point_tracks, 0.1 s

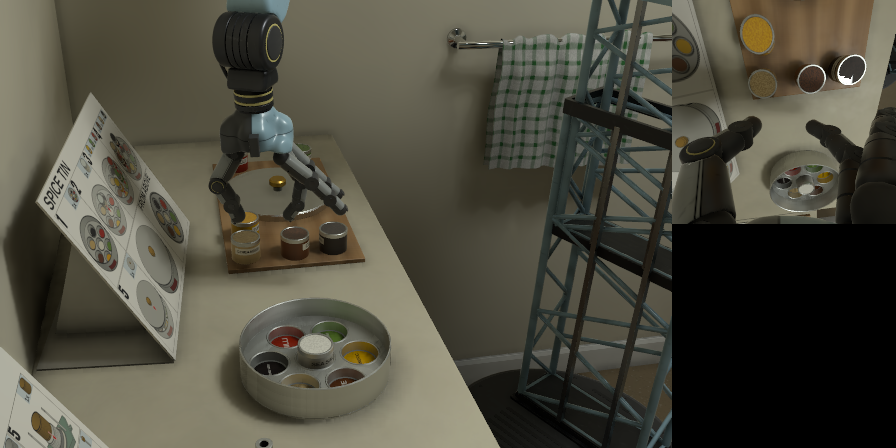R -118 -24 1274, 3 88 48, 100 -5 1, 60, tips 0 -43 176, 30 121 160, 0 41 178, -30 124 157. Camera 711, 2 -88 -47
0: (256.5, 140.0, 1.216)
1: (238.0, 209.6, 1.273)
2: (287.1, 207.3, 1.274)
3: (0.000, -0.043, 0.176)
4: (0.030, 0.121, 0.160)
5: (0.000, 0.041, 0.178)
6: (-0.030, 0.124, 0.157)

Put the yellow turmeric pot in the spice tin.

0: (247.8, 130.8, 1.263)
1: (230.1, 198.3, 1.320)
2: (277.7, 196.0, 1.321)
3: (0.000, -0.042, 0.176)
4: (0.030, 0.124, 0.157)
6: (-0.030, 0.124, 0.158)
